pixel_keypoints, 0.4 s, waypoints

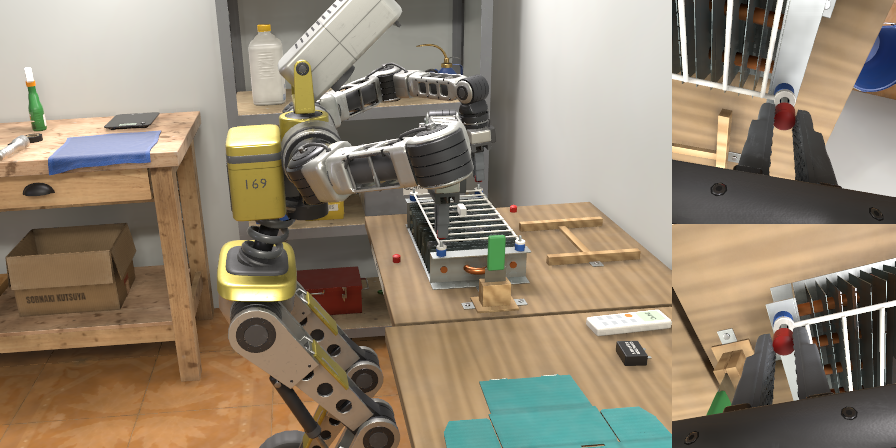R 210 10 1430, 5 93 36, -6 -36 93, 17. L 348 -122 1755, 15 92 36, -6 -35 93, 17. Base. Camera 654, -5 -93 -36

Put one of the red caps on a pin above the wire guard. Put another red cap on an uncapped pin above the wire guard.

R604433504606526499601511509 L637364503638430506642438501 B500500500
